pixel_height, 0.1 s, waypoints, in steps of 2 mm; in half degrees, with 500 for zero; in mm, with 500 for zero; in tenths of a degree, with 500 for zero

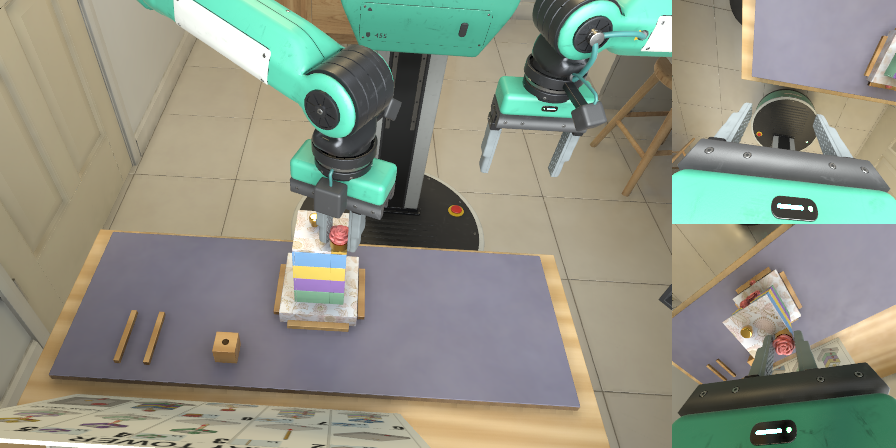R 19 500 441, 0 100 -2, 92 -1 -40, 27. L 265 470 551, 0 100 0, -100 0 6, 84. Base. Camera 1432, 2 74 68, 100 -3 0

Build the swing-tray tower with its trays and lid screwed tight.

R338235466500588499499 L519163481499500500500 B501499500
